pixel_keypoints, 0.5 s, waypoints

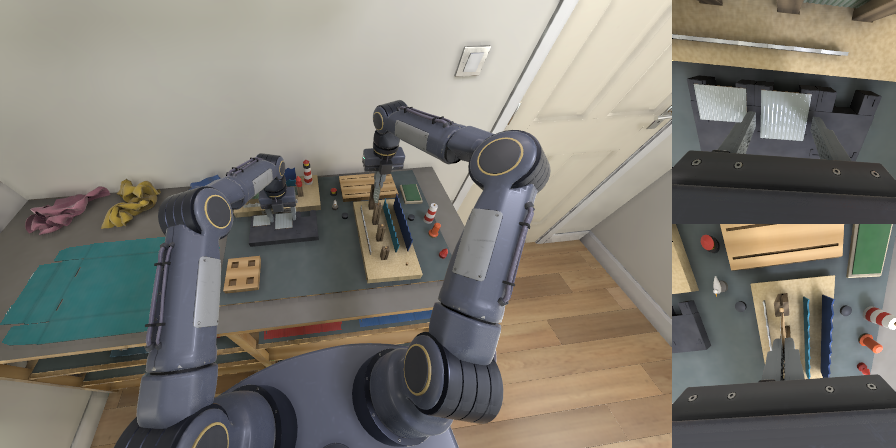R 134 -127 800, 0 60 80, 100 -7 6, 2. L -187 -24 892, 0 62 79, 99 -10 7, 67. Base. Head -13 52. Camera 746, 0 -61 -79

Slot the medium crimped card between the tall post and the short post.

R544418570537460562541459561 L441456511460490511435493511 B500500500
